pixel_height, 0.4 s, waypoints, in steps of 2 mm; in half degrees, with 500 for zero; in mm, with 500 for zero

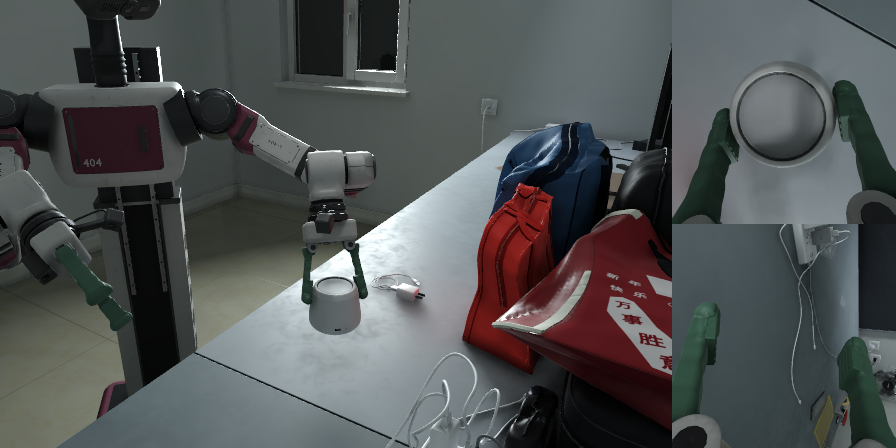R -292 343 578, 70 54 -46, 14 -74 -66, 100. L 0 424 763, 9 90 -42, -98 0 -20, 79. Camera 1291, 0 36 93, 100 -1 0

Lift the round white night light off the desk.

R098314466511529459500 L283301445502456524491
